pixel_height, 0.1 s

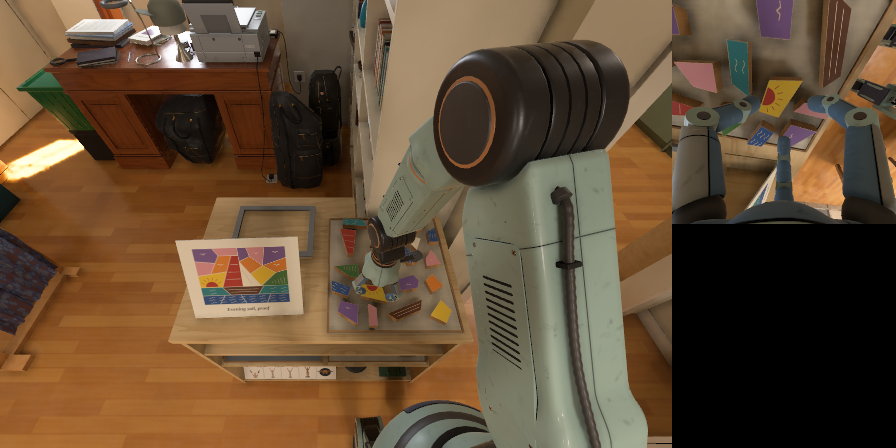R 109 708 328, 0 100 -1, -24 -1 -97, 62, tips 0 -39 146, 34 19 147, -34 19 147. Base. Camera 798, 0 80 60, 100 0 0

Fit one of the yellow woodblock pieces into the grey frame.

R376286086500500500501t500500500i500500500m500500500 B500500500
